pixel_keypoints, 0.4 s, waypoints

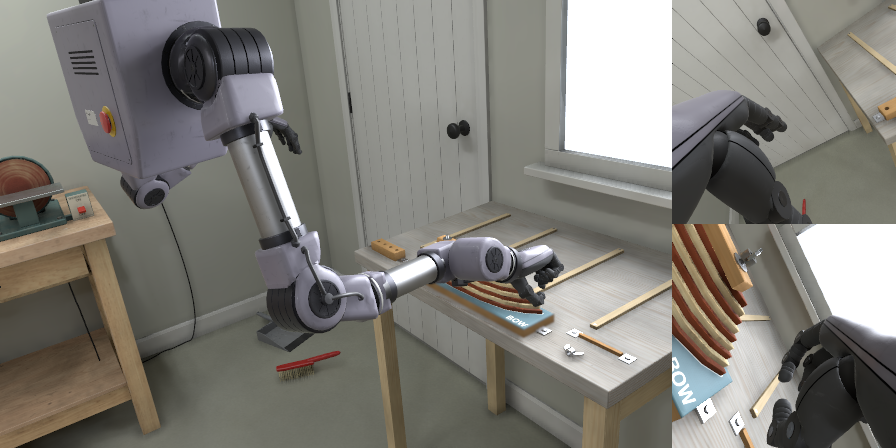R 402 132 1083, 64 71 30, 46 -66 59, 7, tips 15 31 108, 22 62 110, 5 43 74, -11 40 66, -27 38 59. L -155 -190 1560, 13 92 37, -77 33 -55, 96, tips 15 12 123, 26 -105 124, 5 -106 125, -16 -106 122, -39 -100 104. Base. Camera 661, -13 -92 -36

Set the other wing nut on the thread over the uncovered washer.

R718559456729646465730633470t500500500i500500500m500500500r500500500l500500500 L436332500t500500500l500500500
